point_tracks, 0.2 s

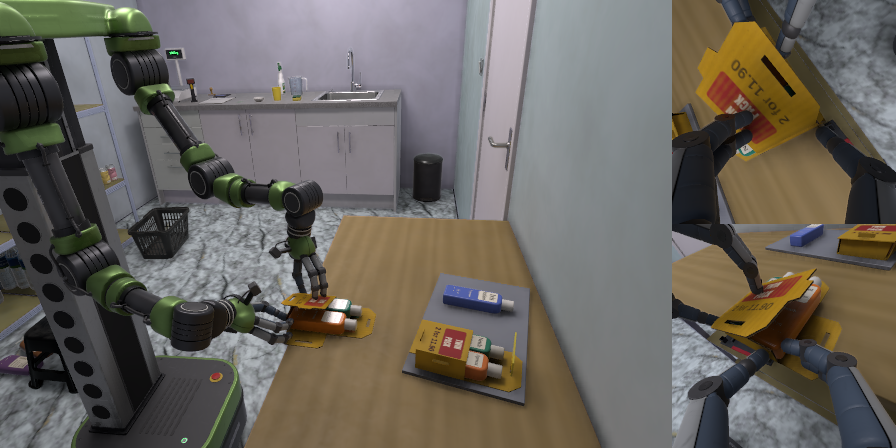R -116 228 962, 80 30 52, 37 43 -82, 24, tips 0 -25 145, 12 6 144, -12 26 146. L -62 168 1038, 23 97 -6, -48 16 86, 69, tips 0 44 146, 12 -42 147, -12 -42 147. Base. Camera 1435, -5 -90 -43
0: (235.8, 312.6, 0.899)
1: (281.6, 316.6, 0.980)
2: (286.9, 328.7, 0.944)
3: (0.000, -0.025, 0.145)
4: (0.012, 0.006, 0.144)
5: (-0.012, 0.026, 0.146)
10: (299.2, 243.5, 1.045)
11: (302.4, 291.4, 1.076)
12: (317.9, 290.4, 1.000)
13: (0.000, 0.044, 0.146)
14: (0.012, -0.042, 0.147)
15: (-0.012, -0.042, 0.147)
base: (0.000, 0.000, 0.000)

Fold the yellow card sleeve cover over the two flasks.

0: (239.7, 309.5, 0.899)
1: (283.2, 320.3, 0.976)
2: (286.6, 327.9, 0.953)
3: (0.000, -0.021, 0.144)
4: (0.012, 0.005, 0.144)
5: (-0.012, 0.022, 0.146)
10: (299.4, 243.7, 1.045)
11: (302.6, 291.6, 1.076)
12: (318.1, 290.7, 1.000)
14: (0.012, -0.041, 0.147)
15: (-0.012, -0.043, 0.147)
